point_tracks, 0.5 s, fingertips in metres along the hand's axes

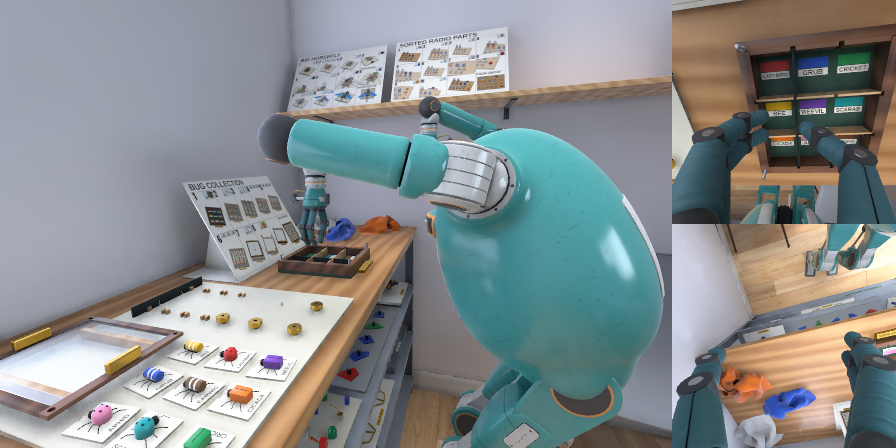R 324 -165 1173, 3 98 17, -52 16 -84, 126, tips 0 -75 146, 12 74 147, -12 74 147. L -58 44 958, -1 99 12, 46 -11 88, 33, tips 0 26 145, 12 -24 147, -12 -24 146. Base. Camera 299, -3 -98 -17
0: (427.9, 141.0, 1.152)
1: (432.9, 175.2, 1.234)
2: (421.1, 177.1, 1.111)
3 thumb: (0.000, -0.075, 0.146)
4 index: (0.012, 0.074, 0.147)
5 middle: (-0.012, 0.074, 0.147)
10: (314.8, 196.5, 0.943)
11: (319.5, 237.1, 0.981)
12: (310.0, 239.8, 0.934)
13 thumb: (0.000, 0.026, 0.145)
14 index: (0.012, -0.024, 0.147)
15 middle: (-0.012, -0.024, 0.146)
base: (0.000, 0.000, 0.000)

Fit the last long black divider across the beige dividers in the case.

0: (427.8, 141.0, 1.152)
1: (432.8, 175.2, 1.234)
2: (421.0, 177.1, 1.111)
10: (275.5, 193.1, 0.878)
11: (284.3, 237.1, 0.911)
12: (265.9, 238.8, 0.879)
14 index: (0.012, -0.025, 0.147)
15 middle: (-0.012, -0.025, 0.146)
